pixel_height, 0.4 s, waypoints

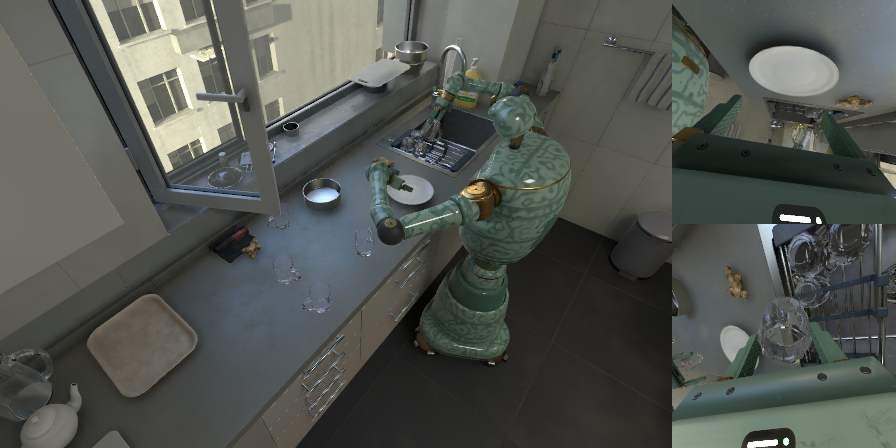R 460 950 1665, -42 89 -17, 62 42 67, 69. L 242 996 1239, 53 67 52, -68 -3 73, 110. Base. Camera 1137, -2 71 71, 100 3 0

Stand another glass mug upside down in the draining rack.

R432119177499542476490 L386198149473504529500 B500500500
